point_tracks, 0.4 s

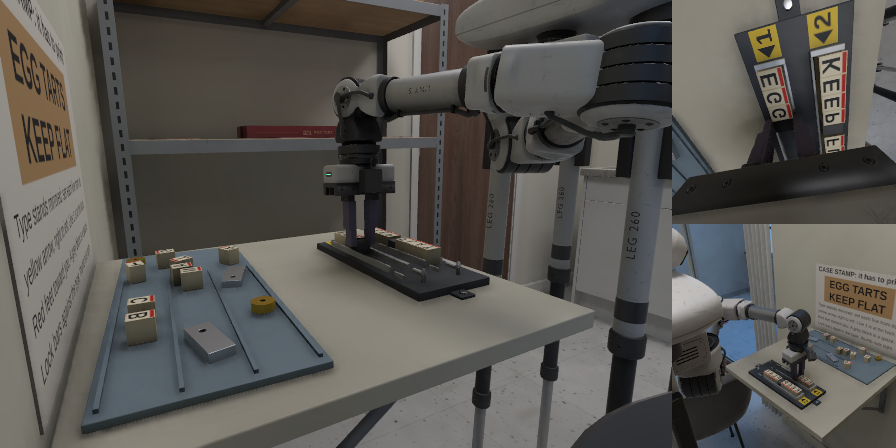R 41 23 664, 3 99 12, 88 -8 46, 25. Base. Camera 194, -2 -98 -20
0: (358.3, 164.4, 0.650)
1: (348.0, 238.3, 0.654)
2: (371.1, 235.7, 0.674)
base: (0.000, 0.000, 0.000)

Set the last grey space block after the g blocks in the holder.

0: (358.4, 165.5, 0.651)
1: (350.1, 239.0, 0.656)
2: (369.0, 236.9, 0.673)
